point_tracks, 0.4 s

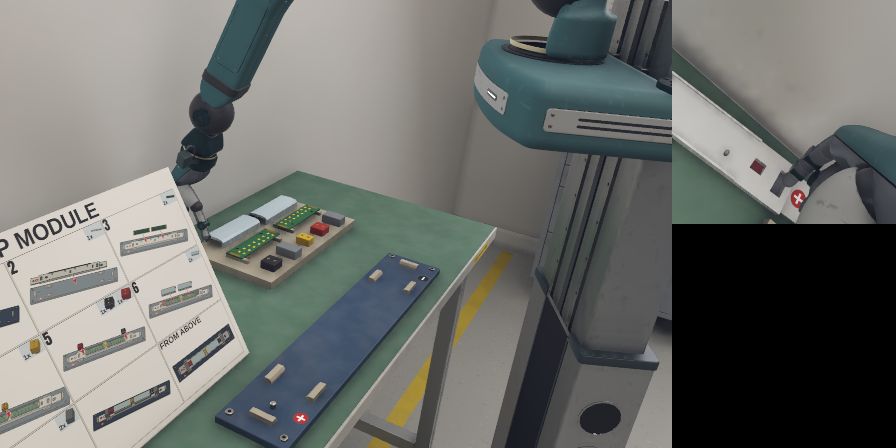R -276 19 1178, 19 96 22, -86 5 51, 52, tips 15 0 125, 15 92 126, 6 44 74. Base. Camera 606, 9 -90 -43
0: (168.8, 169.6, 1.151)
1: (199.7, 232.3, 1.159)
2: (170.6, 234.0, 1.196)
3: (0.015, 0.000, 0.125)
4: (0.015, 0.092, 0.126)
5: (0.006, 0.044, 0.074)
base: (0.000, 0.000, 0.000)

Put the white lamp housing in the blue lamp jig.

0: (142.7, 173.8, 1.083)
1: (160.1, 244.2, 1.099)
2: (134.8, 240.2, 1.124)
3: (0.015, 0.003, 0.124)
4: (0.015, 0.091, 0.126)
5: (0.006, 0.044, 0.075)
